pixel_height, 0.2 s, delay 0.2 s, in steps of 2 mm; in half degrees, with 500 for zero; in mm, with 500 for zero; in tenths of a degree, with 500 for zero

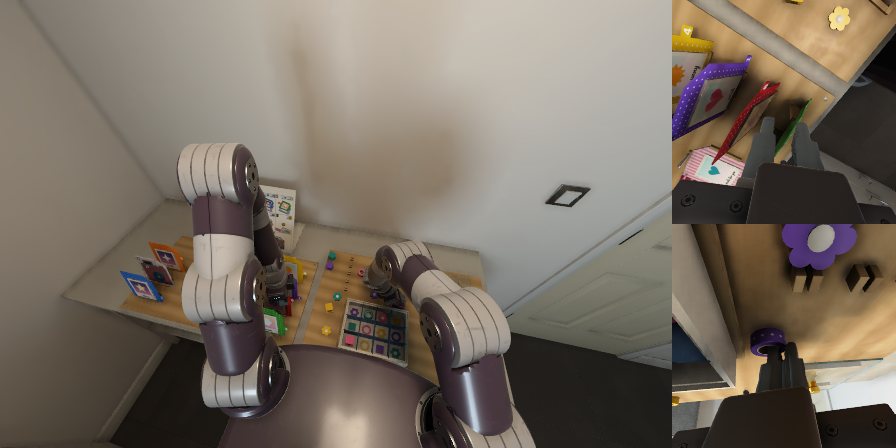R 251 845 371, 57 82 2, -4 0 100, 4. L -166 692 308, 0 100 1, 15 1 -99, 20. Base. Camera 1711, 0 74 67, 100 0 0

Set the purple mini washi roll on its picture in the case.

R403293457502502500501 L283297510 B500500500
